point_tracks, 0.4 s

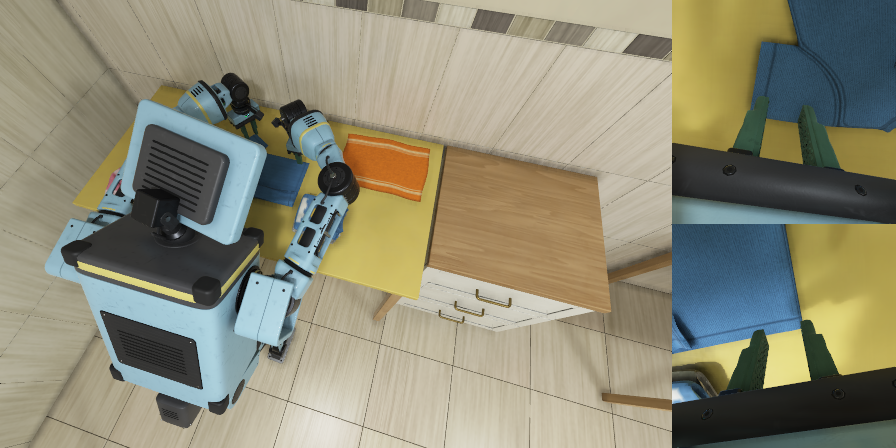R -130 -253 1125, 1 44 90, 27 -87 43, 33. L -334 -355 1174, 0 46 89, -73 60 -32, 30. Base. Camera 1787, -1 -43 -90
0: (296.5, 132.9, 1.017)
1: (298.2, 161.2, 1.113)
2: (302.7, 150.3, 1.136)
10: (241.4, 107.9, 1.068)
11: (244.6, 135.8, 1.166)
12: (255.2, 129.3, 1.182)
base: (0.000, 0.000, 0.000)

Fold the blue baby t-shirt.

0: (298.6, 138.2, 1.046)
1: (300.2, 165.0, 1.143)
2: (304.5, 154.2, 1.165)
10: (245.5, 112.7, 1.106)
11: (248.7, 138.6, 1.207)
12: (258.2, 132.5, 1.221)
